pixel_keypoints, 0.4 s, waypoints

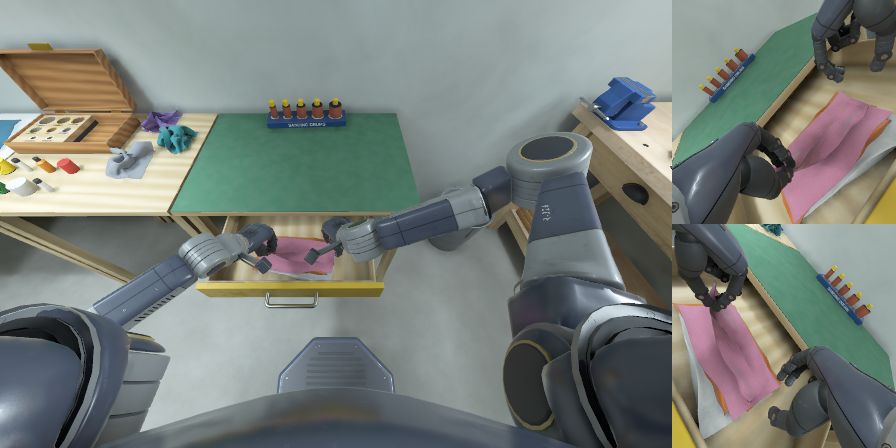R -7 65 657, 0 55 83, -42 -76 50, 36, tips 15 21 124, 23 72 125, 6 73 125, -10 40 66, -22 39 59. L -197 77 664, 2 51 86, -34 82 -47, 0, tips 16 -43 122, 23 -53 125, 6 -53 124, -10 -43 56, -22 -41 51. Base. Head 0 56. Camera 1400, 0 -56 -83

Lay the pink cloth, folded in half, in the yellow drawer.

R482496530488543522481516529t500500500i500500500m500500500r500500500l501500499 L417499484429534487433525486t502484493i498510496m499508496r500500500l501500501 B500500500 E500500
